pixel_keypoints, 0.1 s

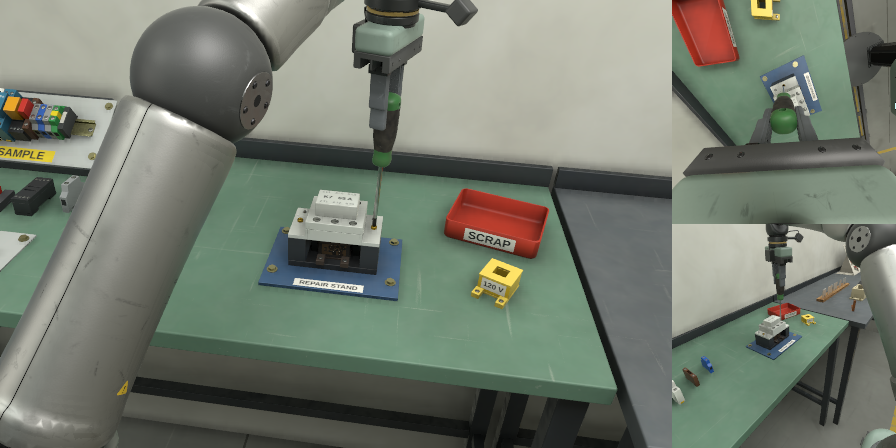R 63 -143 777, -3 84 53, -45 46 -76, 31. Camera 535, 4 -84 -54

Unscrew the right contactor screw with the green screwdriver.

R555191497558327487534336509
